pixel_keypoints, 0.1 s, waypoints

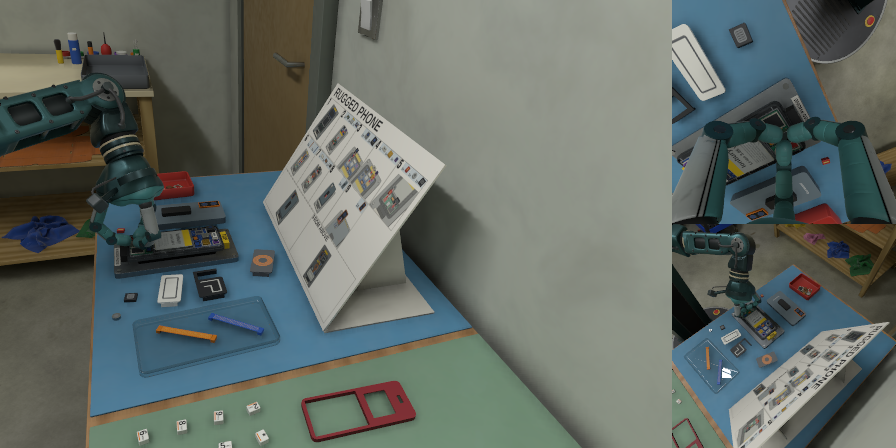R -344 35 820, -12 88 47, -78 -37 49, 8, tips 0 -11 137, 11 7 137, -11 6 137. Base. Camera 498, 9 -86 -49

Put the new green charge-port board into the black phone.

R292443505304540510297534505t500509494i487492490m513492489 B500500500
